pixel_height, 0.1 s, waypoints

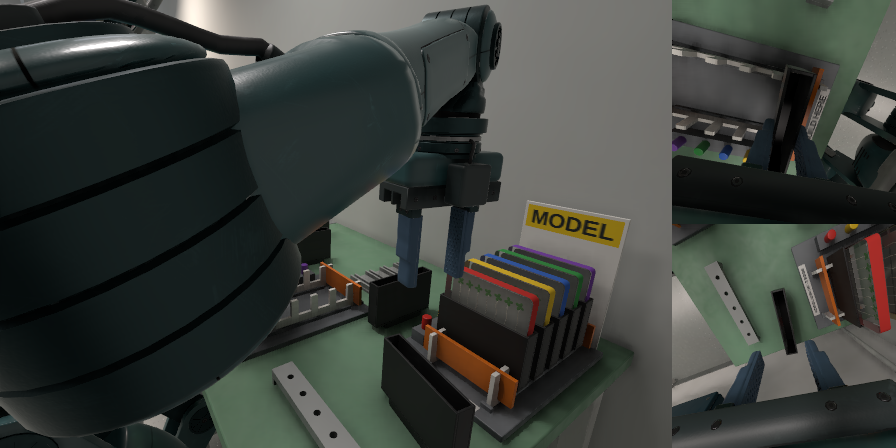R 102 145 329, -1 100 0, 91 1 41, 50. L -149 256 544, -1 100 0, -83 0 -56, 24. Base. Camera 358, 0 28 96, 100 -1 0

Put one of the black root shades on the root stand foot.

R431268213501499500500 L248275101500500500476 B499500500
